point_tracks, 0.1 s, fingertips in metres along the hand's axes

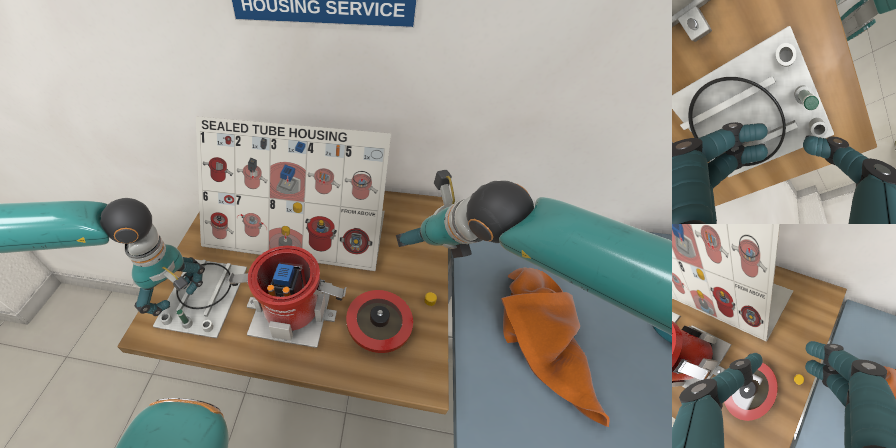R 155 20 668, -14 14 98, 96 -22 17, 47, tips 0 -33 146, 12 32 146, -12 31 146. L -322 150 774, 4 66 75, -65 59 -49, 34, tips 0 27 130, 12 -24 131, -12 -23 131. Base. Camera 702, -3 -68 -74
0: (453.8, 224.6, 0.550)
1: (405.5, 238.5, 0.662)
2: (440.4, 229.8, 0.674)
3 thumb: (0.000, -0.033, 0.146)
4 index: (0.012, 0.032, 0.146)
5 middle: (-0.012, 0.031, 0.146)
10: (154.5, 262.1, 0.685)
11: (166.1, 305.7, 0.761)
12: (188.5, 287.7, 0.788)
13 thumb: (0.000, 0.027, 0.130)
14 index: (0.012, -0.024, 0.131)
15 middle: (-0.012, -0.023, 0.131)
base: (0.000, 0.000, 0.000)

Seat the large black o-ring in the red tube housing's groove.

0: (453.9, 224.7, 0.551)
1: (405.4, 238.7, 0.662)
2: (440.6, 229.8, 0.674)
5 middle: (-0.012, 0.032, 0.146)
10: (154.8, 262.6, 0.688)
11: (165.4, 306.3, 0.763)
12: (188.3, 288.2, 0.791)
13 thumb: (0.000, 0.024, 0.130)
14 index: (0.012, -0.023, 0.131)
15 middle: (-0.012, -0.024, 0.131)
